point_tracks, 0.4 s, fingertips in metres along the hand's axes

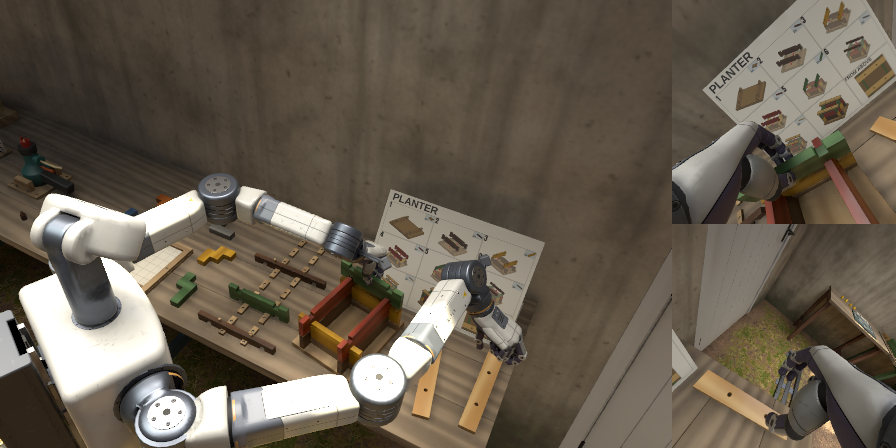R 357 284 1227, -2 76 65, 88 33 -35, 54, tips 15 12 124, 24 81 125, 6 81 125, -10 40 66, -22 39 59. L 93 139 1398, 1 76 64, -60 52 -61, 8, tips 14 -35 124, 24 -58 126, 6 -59 125, -11 -43 56, -22 -42 51. Base. Camera 1994, 2 -77 -64
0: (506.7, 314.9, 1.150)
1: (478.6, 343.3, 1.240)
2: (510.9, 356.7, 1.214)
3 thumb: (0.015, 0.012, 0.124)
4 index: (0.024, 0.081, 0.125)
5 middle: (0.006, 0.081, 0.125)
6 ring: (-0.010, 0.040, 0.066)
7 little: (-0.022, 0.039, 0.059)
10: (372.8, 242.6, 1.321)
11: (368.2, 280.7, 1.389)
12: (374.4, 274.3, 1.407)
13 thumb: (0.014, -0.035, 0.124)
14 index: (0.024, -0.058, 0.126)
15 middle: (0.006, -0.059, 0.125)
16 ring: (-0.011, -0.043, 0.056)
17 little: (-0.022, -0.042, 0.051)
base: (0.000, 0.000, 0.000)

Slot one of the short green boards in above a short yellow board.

0: (507.1, 315.0, 1.150)
1: (478.9, 343.3, 1.240)
2: (511.3, 356.8, 1.214)
7 little: (-0.021, 0.040, 0.059)
10: (371.6, 242.8, 1.324)
11: (368.0, 279.9, 1.395)
12: (372.3, 275.3, 1.407)
13 thumb: (0.018, -0.060, 0.114)
14 index: (0.021, -0.045, 0.121)
15 middle: (0.005, -0.047, 0.119)
16 ring: (-0.010, -0.043, 0.056)
17 little: (-0.021, -0.041, 0.052)
